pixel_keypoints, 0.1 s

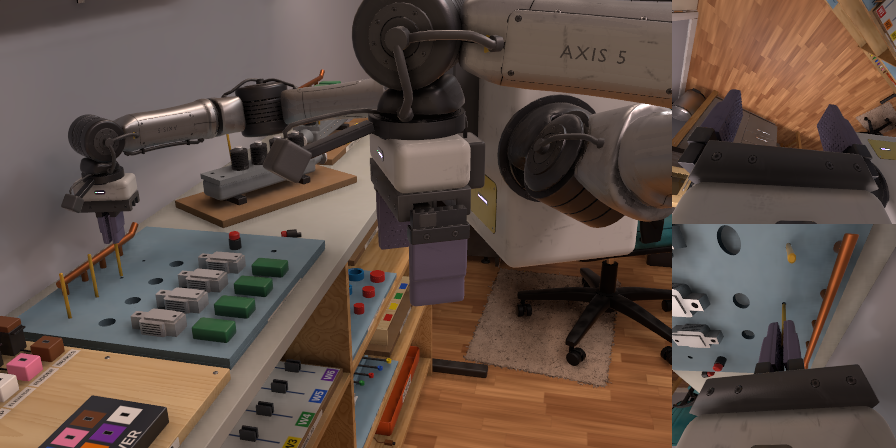R -392 17 1280, 5 93 37, -100 3 6, 5. L 64 26 568, 5 93 37, -16 -36 92, 94. Base. Camera 1476, -5 -93 -37

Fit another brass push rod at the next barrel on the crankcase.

R266387490282485491272486491 B500500500
